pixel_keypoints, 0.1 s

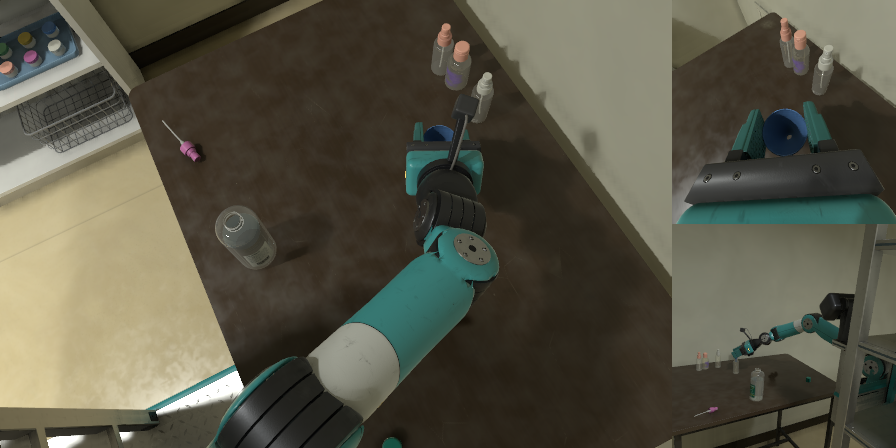R 147 -122 760, 8 -65 75, 99 1 -11, 47. Camera 807, -10 -33 -94

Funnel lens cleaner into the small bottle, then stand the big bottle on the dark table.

R607448504580373503623372504
